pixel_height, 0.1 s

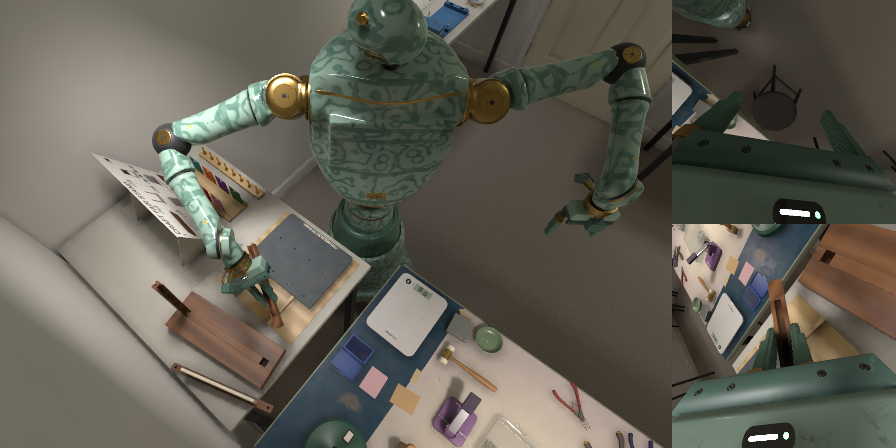R -185 1022 356, 49 76 -42, -87 40 -29, 19. L 640 940 521, 0 100 0, 100 0 -3, 110. Base. Camera 1156, 0 87 50, 100 0 0

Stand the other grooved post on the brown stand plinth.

R267301135510514494481
